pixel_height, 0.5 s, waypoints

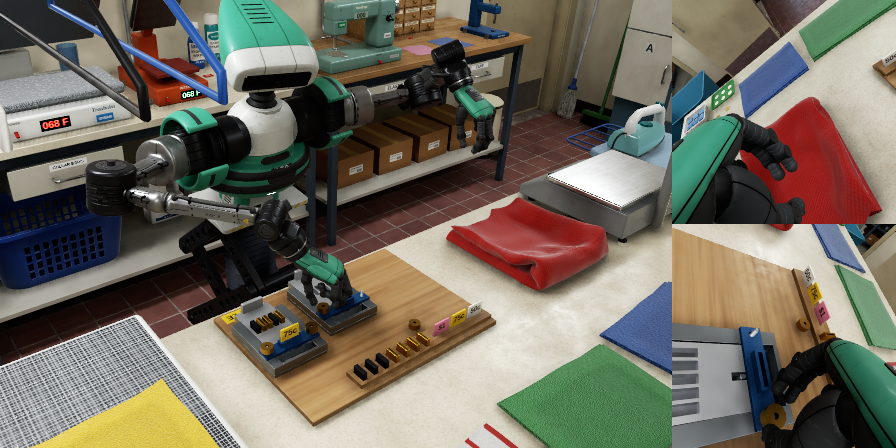R -9 796 1088, -1 100 1, 100 1 2, 27, tips 15 25 124, 23 68 125, 6 68 125, -10 40 66, -22 39 59. L 333 608 1465, 1 100 0, -67 1 74, 24, tips 15 -28 124, 24 -66 125, 7 -66 125, -10 -40 66, -22 -39 60. Base. Camera 870, 1 49 87, 100 -2 0

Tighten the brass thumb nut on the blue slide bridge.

R322298076501378499501t499499500i500499500m500500500r500500500l500500500 L469144264500500500500t500500500i500499500r500500500l500500500 B500500500
